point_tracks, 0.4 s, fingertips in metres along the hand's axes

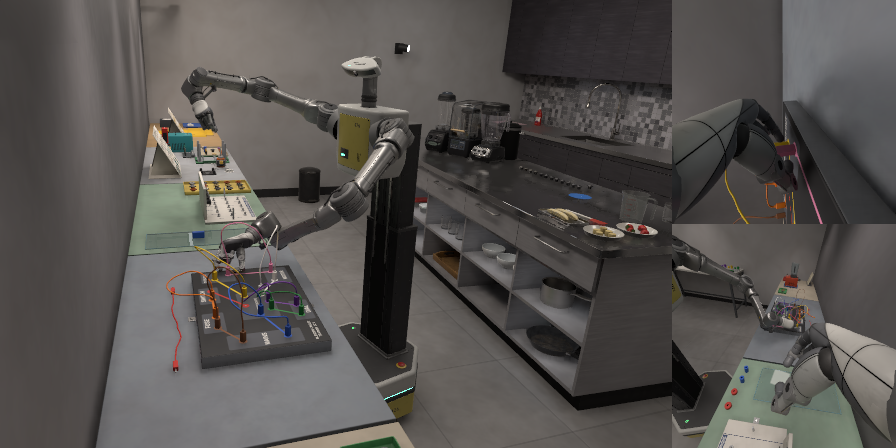R -522 -403 2193, 41 85 34, 14 32 -94, 14, tips 16 29 122, 18 73 123, 7 47 80, -11 44 71. L -366 159 1707, -5 81 -58, 98 14 11, 19, tips 16 -26 122, 17 -76 123, 7 -47 78, -11 -44 69. Base. Camera 759, 4 -95 -32
0: (201.1, 104.8, 2.152)
1: (215.3, 129.8, 2.209)
2: (214.6, 130.9, 2.177)
3 thumb: (0.016, 0.029, 0.122)
4 index: (0.018, 0.073, 0.123)
5 middle: (0.007, 0.047, 0.080)
6 ring: (-0.011, 0.044, 0.071)
10: (232.4, 240.6, 1.776)
11: (232.4, 270.9, 1.709)
12: (220.8, 269.4, 1.704)
13 thumb: (0.016, -0.026, 0.122)
14 index: (0.017, -0.076, 0.123)
15 middle: (0.007, -0.047, 0.078)
16 ring: (-0.011, -0.044, 0.069)
base: (0.000, 0.000, 0.000)

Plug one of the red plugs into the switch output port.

4 index: (0.017, 0.073, 0.123)
5 middle: (0.006, 0.047, 0.081)
6 ring: (-0.011, 0.043, 0.071)
10: (232.4, 240.1, 1.778)
11: (232.4, 270.4, 1.710)
12: (220.8, 269.0, 1.706)
13 thumb: (0.016, -0.026, 0.121)
15 middle: (0.007, -0.047, 0.080)
16 ring: (-0.011, -0.044, 0.071)
